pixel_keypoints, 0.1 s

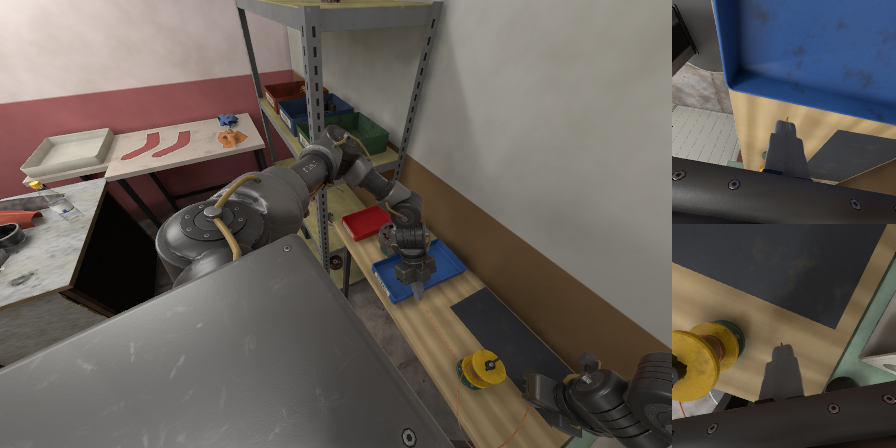R 435 388 494, 11 58 80, 87 33 -36, 0. L 253 219 687, 22 92 33, 91 -32 26, 0. Base. Camera 1532, 0 -68 -73

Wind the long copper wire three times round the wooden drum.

R734716582688718565700718576 L577555502585602503577608500
